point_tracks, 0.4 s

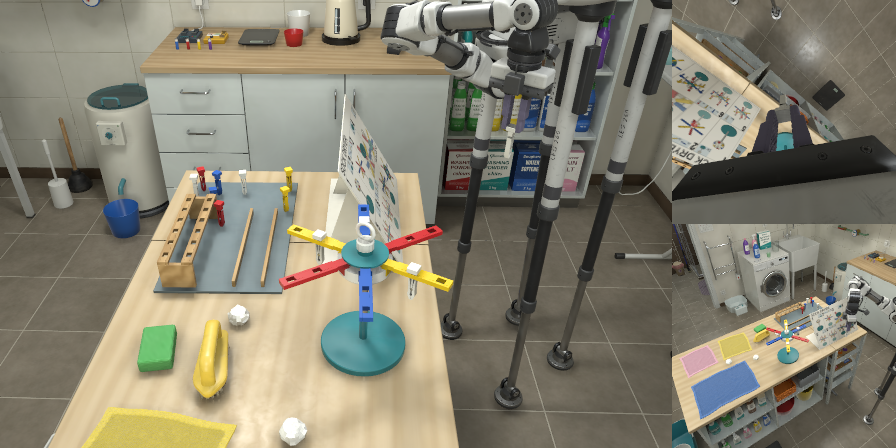R 358 -202 1201, 0 83 56, 78 35 -51, 19. Base. Camera 1741, -1 -82 -57
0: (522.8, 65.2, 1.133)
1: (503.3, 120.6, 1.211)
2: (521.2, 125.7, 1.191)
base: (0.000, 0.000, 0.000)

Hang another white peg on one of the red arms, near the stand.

0: (522.7, 65.2, 1.133)
1: (507.5, 121.8, 1.206)
2: (516.7, 124.4, 1.196)
base: (0.024, 0.076, -0.088)
